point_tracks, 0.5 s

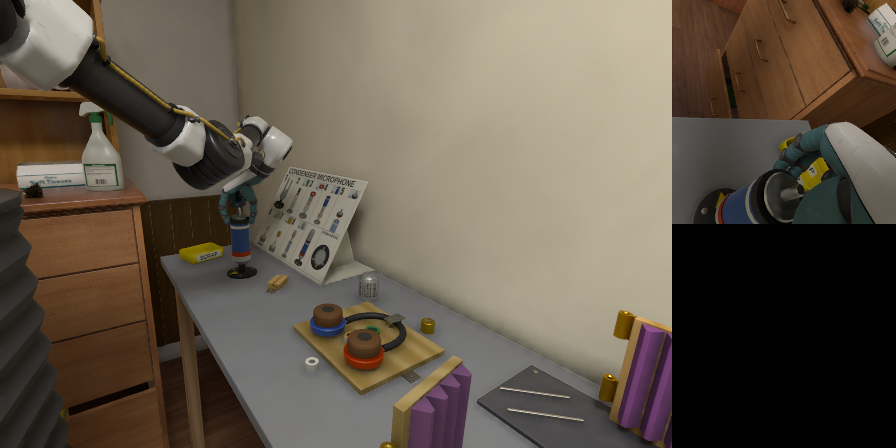R -261 -14 980, -1 97 26, -99 -4 11, 48, tips 15 13 124, 24 76 126, 7 76 126, -10 40 66, -22 39 60. Base. Camera 402, 2 -97 -26
0: (235.4, 173.3, 0.949)
1: (250.3, 218.3, 0.976)
2: (226.1, 217.4, 0.984)
3: (0.015, 0.013, 0.124)
4: (0.024, 0.076, 0.126)
5: (0.007, 0.076, 0.126)
6: (-0.010, 0.040, 0.066)
7: (-0.022, 0.039, 0.060)
base: (0.000, 0.000, 0.000)

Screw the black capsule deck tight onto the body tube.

0: (235.9, 173.4, 0.948)
1: (241.3, 219.9, 0.959)
2: (235.2, 216.1, 0.998)
3: (0.018, 0.053, 0.113)
4: (0.022, 0.056, 0.120)
5: (0.006, 0.055, 0.118)
6: (-0.010, 0.040, 0.061)
7: (-0.020, 0.039, 0.056)
